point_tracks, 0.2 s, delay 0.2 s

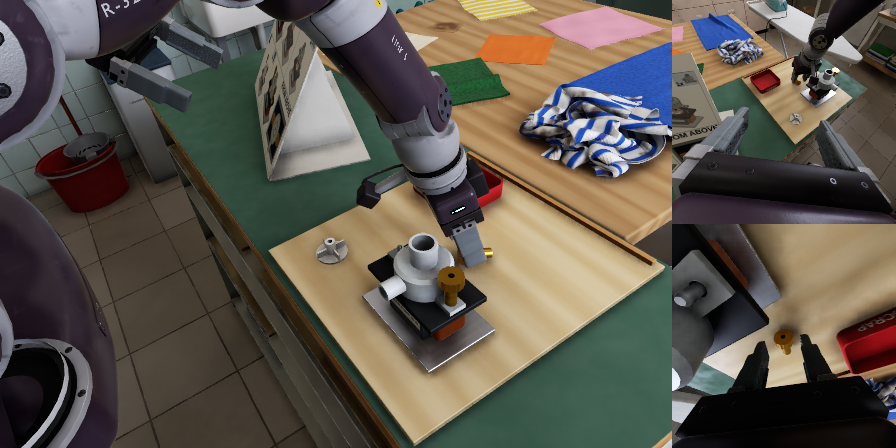R 172 24 654, 41 65 64, -18 -63 76, 45. L -179 -190 635, 89 43 18, -21 72 -66, 94. Base. Camera 1393, -14 -75 -65
0: (439.6, 176.8, 0.578)
1: (474.1, 258.0, 0.630)
2: (455.5, 225.6, 0.679)
10: (105.5, 28.8, 0.614)
11: (177.1, 99.9, 0.598)
12: (212.6, 53.2, 0.673)
base: (0.000, 0.000, 0.000)

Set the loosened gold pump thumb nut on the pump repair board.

0: (440.0, 190.1, 0.591)
1: (473.7, 268.4, 0.643)
2: (455.6, 235.9, 0.693)
10: (106.1, 28.8, 0.614)
11: (177.7, 99.9, 0.598)
12: (213.1, 53.2, 0.673)
